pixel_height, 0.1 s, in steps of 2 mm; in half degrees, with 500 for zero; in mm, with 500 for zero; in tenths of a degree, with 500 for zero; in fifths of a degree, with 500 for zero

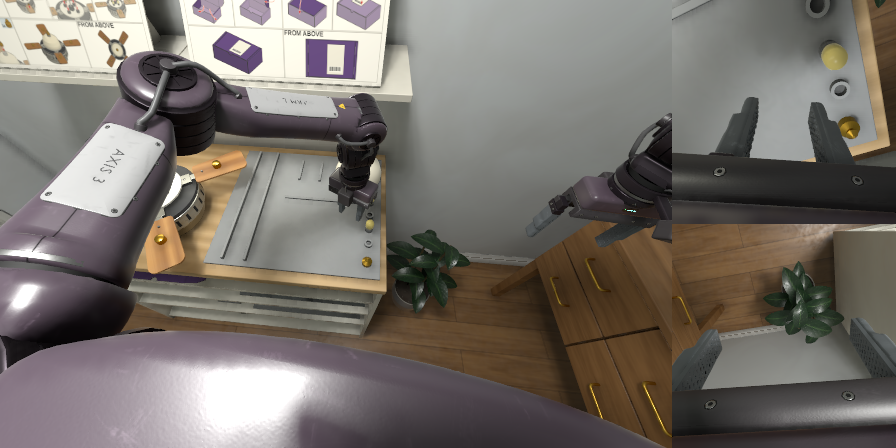R 419 404 237, 0 100 0, -98 0 18, 110. L 38 570 406, -2 100 -2, 84 0 -54, 42. Base. Head 10 57. Camera 1495, 0 84 54, 100 0 0

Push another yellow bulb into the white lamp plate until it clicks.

R567233546 L366213456502509498500 B500500500
